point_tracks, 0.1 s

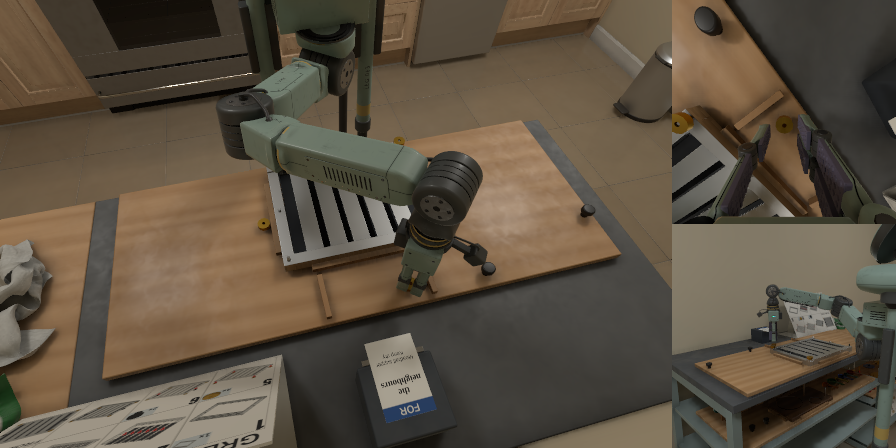R 139 90 668, 1 55 84, -40 77 -50, 34. Base. Camera 1556, -1 -55 -84
0: (426.5, 239.5, 0.568)
1: (417.9, 261.4, 0.682)
2: (408.8, 287.1, 0.655)
base: (0.000, 0.000, 0.000)

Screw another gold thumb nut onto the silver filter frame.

0: (423.8, 245.6, 0.585)
1: (416.0, 266.5, 0.699)
2: (407.1, 291.6, 0.671)
